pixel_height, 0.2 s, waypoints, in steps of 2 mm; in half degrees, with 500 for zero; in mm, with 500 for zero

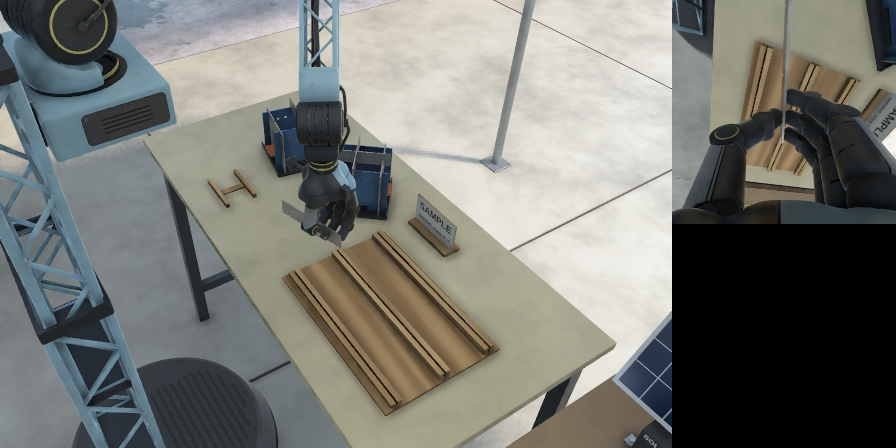R -17 903 978, 5 100 5, 68 -7 73, 0, tips 0 -12 175, 30 8 177, 0 8 178, -30 8 177. Camera 1940, 0 67 74, 100 0 0

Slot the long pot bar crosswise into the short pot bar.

R324168534501456499500t500523488i500489495m500488495r500490496
